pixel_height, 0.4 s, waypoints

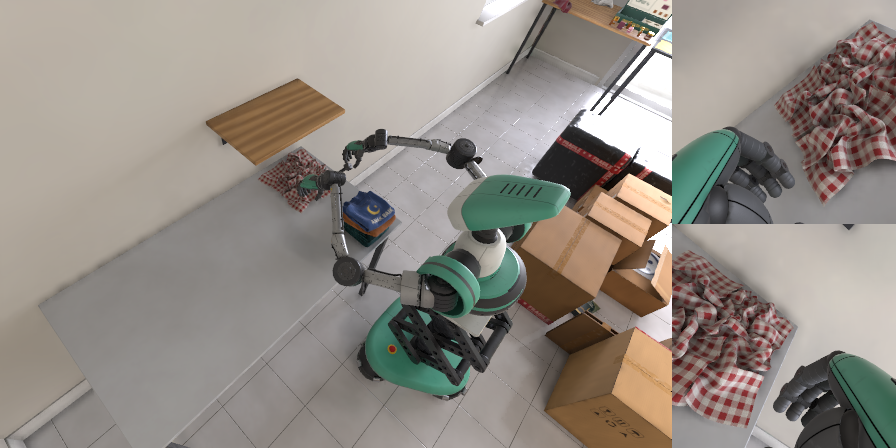R 189 1073 1128, -1 100 0, -74 -1 67, 31, tips 15 24 125, 21 69 125, 4 70 126, -12 71 121, -28 73 109. L 27 1073 926, -1 100 1, 74 1 -67, 31, tips 15 -24 124, 21 -70 125, 4 -70 125, -13 -70 121, -28 -72 109. Base. Camera 1225, 9 80 59, 99 -11 0

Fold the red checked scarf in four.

R350162151500500500501t500500500i500500500m500500500r500500500l500500500 L312194152500501501501t500500500i500500500m500501500r500501500l500501500 B547500500
